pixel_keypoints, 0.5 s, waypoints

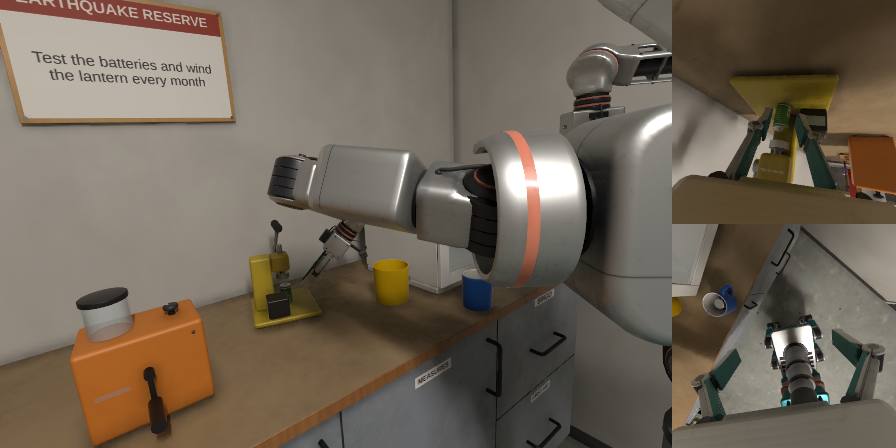R 566 -70 734, 8 98 19, 98 -4 -22, 144. L -86 170 988, -60 78 18, -3 20 -98, 41. Camera 440, -8 -98 -19

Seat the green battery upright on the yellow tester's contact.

R750371500 L512503483486556462488541503
